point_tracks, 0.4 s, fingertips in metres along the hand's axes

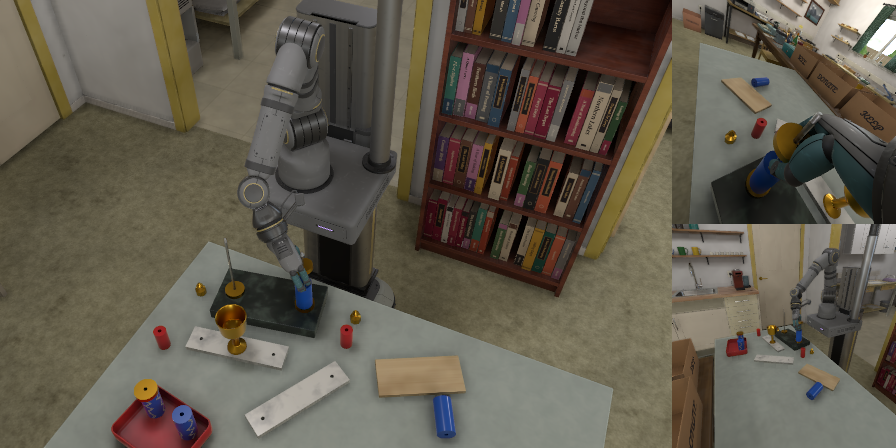R -68 115 1306, 29 60 75, 29 69 -66, 12, tips 13 28 102, 17 51 103, 3 54 104. Base. Camera 1954, 0 -69 -73
0: (282.8, 244.8, 1.217)
1: (301.2, 271.5, 1.317)
2: (305.0, 282.7, 1.296)
3 thumb: (0.013, 0.028, 0.102)
4 index: (0.017, 0.051, 0.103)
5 middle: (0.003, 0.054, 0.104)
base: (0.000, 0.000, 0.000)

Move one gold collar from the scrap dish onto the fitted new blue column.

0: (282.6, 245.7, 1.218)
1: (301.3, 273.5, 1.316)
2: (304.3, 282.2, 1.299)
3 thumb: (0.014, 0.033, 0.102)
4 index: (0.017, 0.047, 0.104)
5 middle: (0.003, 0.052, 0.104)
